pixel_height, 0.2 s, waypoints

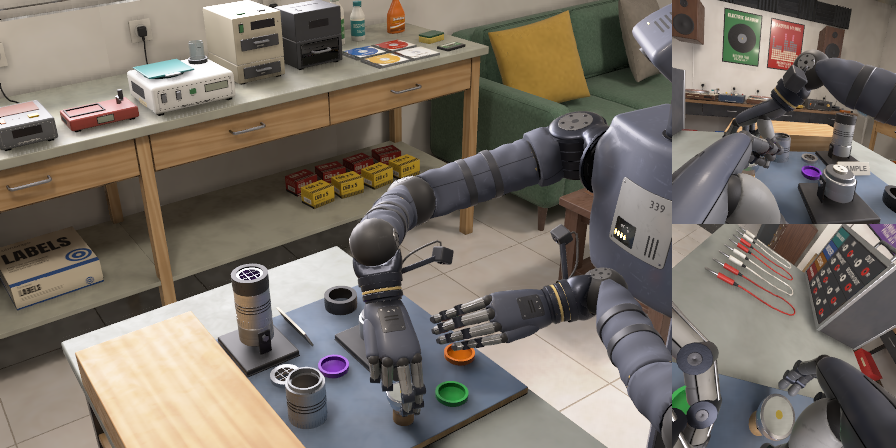R 65 743 876, -1 100 -1, 19 0 -98, 62, tips 15 9 124, 23 86 125, 6 86 125, -10 40 66, -22 39 60. L 166 706 994, -72 57 39, 67 41 63, 96, tips 15 12 123, 21 -106 124, 4 -106 125, -13 -107 122, -28 -104 102. Camera 814, -2 47 88, 100 5 0

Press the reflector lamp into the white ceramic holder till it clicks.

R402390068501500500493t500507500i500492500m500492500r500500499l501500500 L459319107
